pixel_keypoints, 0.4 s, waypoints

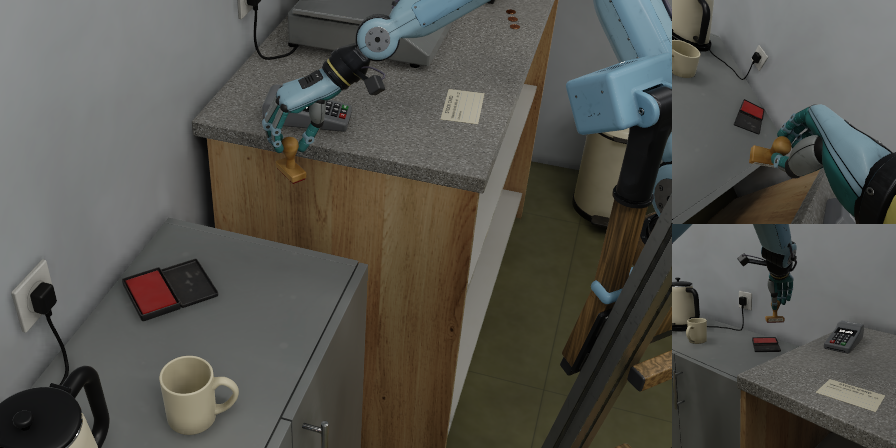R -78 -139 1574, -22 80 56, -94 -2 -35, 24, tips 15 29 124, 21 69 125, 4 67 125, -12 62 122, -27 64 109. Camera 1103, 1 -79 -61

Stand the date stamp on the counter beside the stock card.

R548240543540329539525329543t501511497i500491498m500496499r500500500l500500500
